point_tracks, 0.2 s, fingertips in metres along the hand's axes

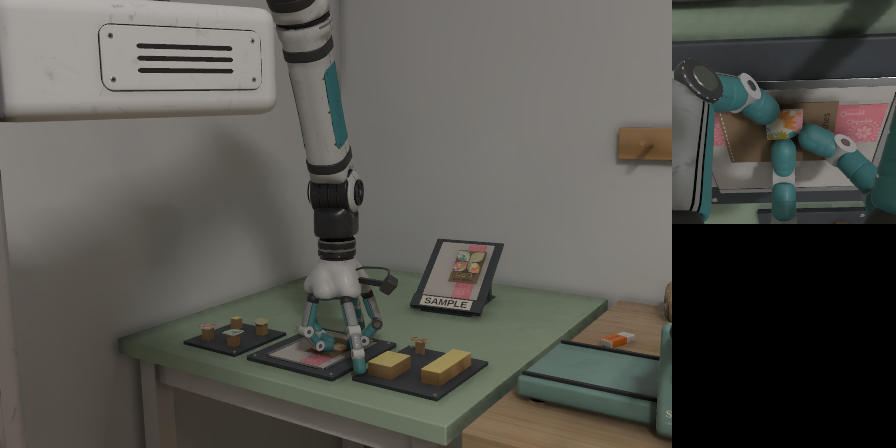R 5 198 1168, 2 99 16, -100 2 4, 22, tips 0 -19 133, 102 -33 138, 11 15 133, -11 15 133, -103 -33 137. Base. Camera 404, -2 -99 -17
0: (336.5, 273.9, 1.148)
1: (351.2, 347.1, 1.167)
2: (325.0, 347.4, 1.169)
3 thumb: (0.000, -0.019, 0.133)
4 index: (0.102, -0.033, 0.138)
5 middle: (0.011, 0.015, 0.133)
6 ring: (-0.011, 0.015, 0.133)
7 little: (-0.103, -0.033, 0.137)
base: (0.000, 0.000, 0.000)

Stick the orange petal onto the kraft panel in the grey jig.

0: (336.5, 273.8, 1.148)
1: (353.1, 347.0, 1.167)
2: (323.2, 347.3, 1.169)
3 thumb: (0.000, -0.021, 0.133)
4 index: (0.107, -0.034, 0.135)
5 middle: (0.012, 0.018, 0.133)
6 ring: (-0.013, 0.018, 0.133)
7 little: (-0.107, -0.035, 0.134)
